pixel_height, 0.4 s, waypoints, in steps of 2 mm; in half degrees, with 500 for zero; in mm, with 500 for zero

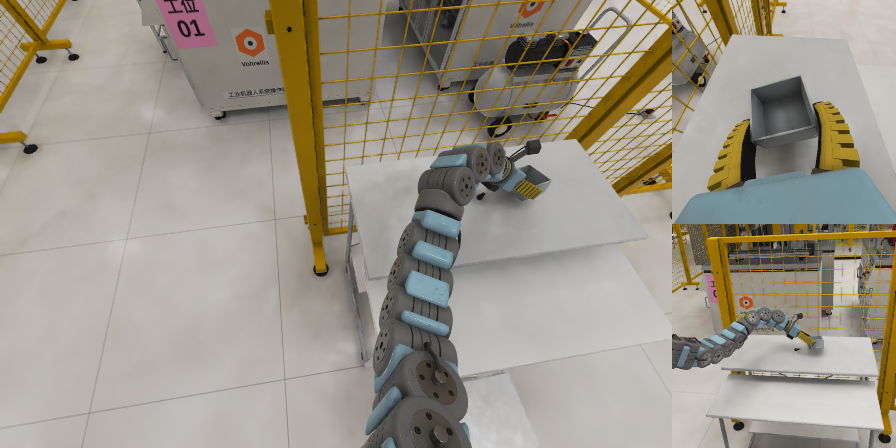R 492 619 465, 80 58 16, 35 -22 -91, 72. Camera 1429, 0 88 48, 100 0 0

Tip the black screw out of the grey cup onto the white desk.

R521189390522515505490
